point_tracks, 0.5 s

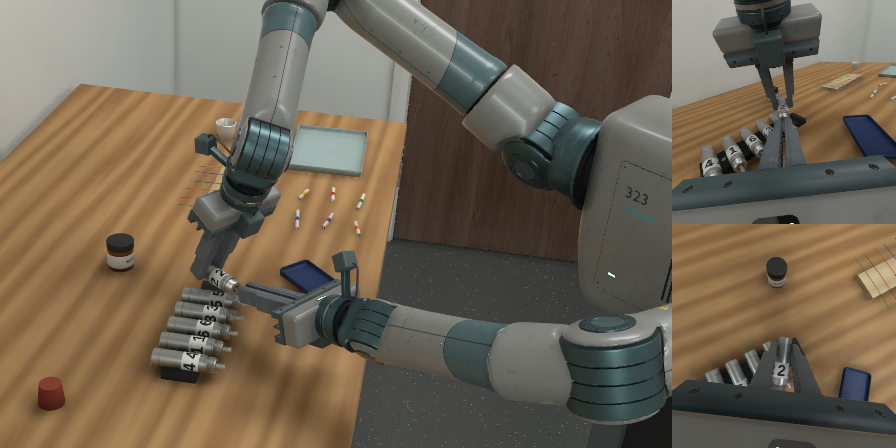R -196 64 1522, -37 63 68, 68 -31 66, 24. L -126 102 1468, -72 -14 68, 68 -31 66, 5. Camera 876, 8 -87 -48
0: (230.2, 214.6, 1.441)
1: (195.4, 269.7, 1.508)
2: (217.7, 259.9, 1.537)
10: (306.3, 309.0, 1.387)
11: (255.6, 289.5, 1.476)
12: (242.9, 295.6, 1.460)

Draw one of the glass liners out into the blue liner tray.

0: (222.3, 208.4, 1.453)
1: (193.4, 260.8, 1.527)
2: (203.4, 256.2, 1.541)
10: (338.6, 324.3, 1.360)
11: (285.3, 304.3, 1.451)
12: (275.1, 309.2, 1.437)
